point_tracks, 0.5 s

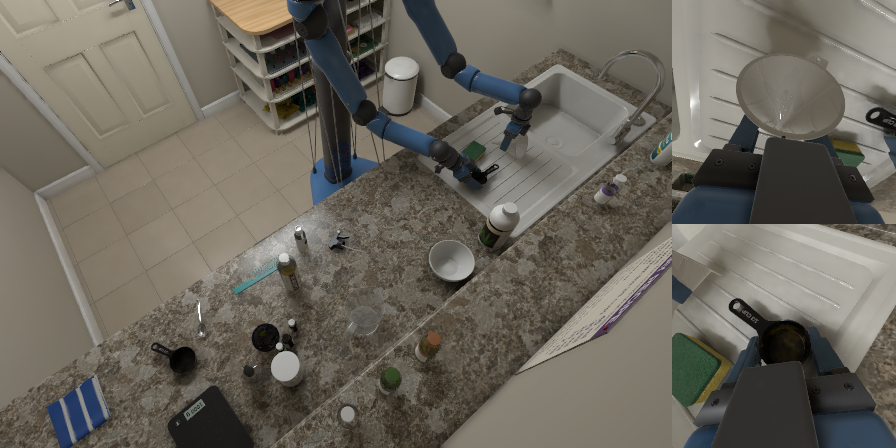R 556 -177 1471, 79 40 47, -13 85 -51, 67. L 707 -334 1537, 4 51 86, -67 65 -35, 60. Base. Camera 1215, -4 -52 -86
0: (457.0, 163.5, 1.415)
1: (475.7, 169.2, 1.493)
2: (477.1, 186.8, 1.449)
10: (518.2, 119.8, 1.434)
11: (502.1, 147.4, 1.523)
12: (512.2, 136.2, 1.551)
base: (0.000, 0.000, 0.000)

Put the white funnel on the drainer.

0: (456.8, 163.4, 1.416)
1: (475.4, 166.7, 1.501)
2: (477.2, 189.3, 1.443)
10: (518.2, 120.0, 1.434)
11: (500.1, 149.8, 1.517)
12: (514.2, 134.1, 1.557)
